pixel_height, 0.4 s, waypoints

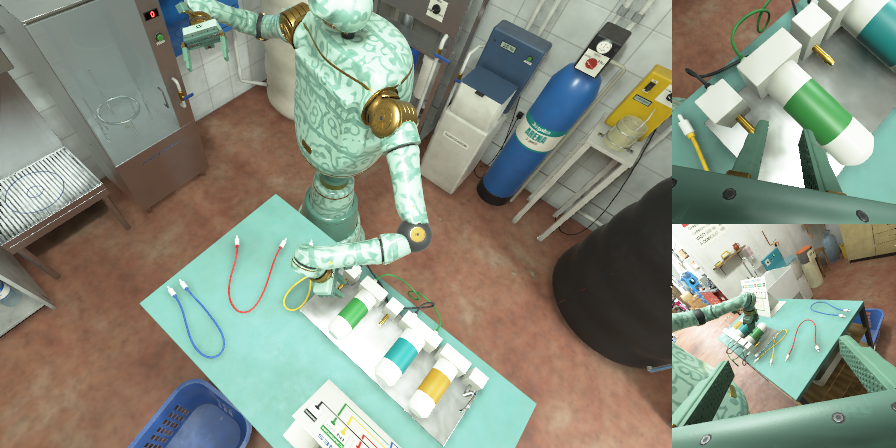R -329 751 1020, 24 31 -92, -95 29 -14, 110. L 114 1064 419, 52 85 -2, -15 6 -99, 33. Base. Camera 1186, 8 85 52, 100 -9 0

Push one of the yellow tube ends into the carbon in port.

R206060435 L334270098500448479500 B500500500
